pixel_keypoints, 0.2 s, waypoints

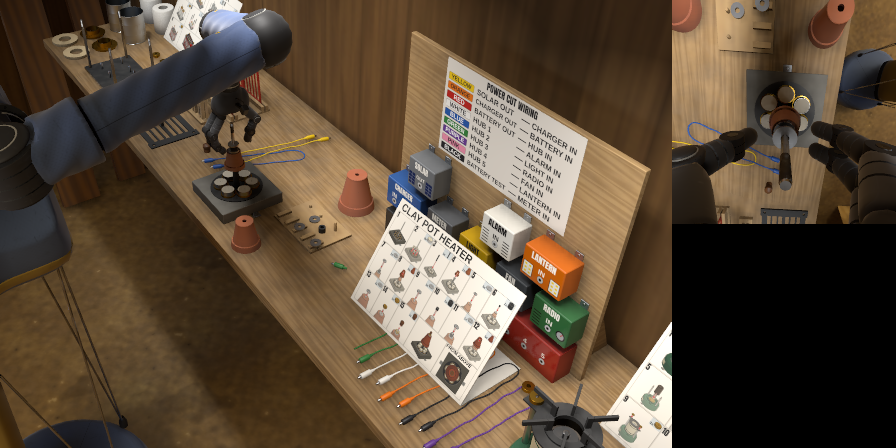R -293 -235 2258, -1 78 63, -82 35 -44, 67, tips 0 -45 172, 15 44 174, -15 44 173. Base. Camera 1439, 1 -78 -63

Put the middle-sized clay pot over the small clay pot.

R394316495410365495385377496t500501500i500500500m500500500
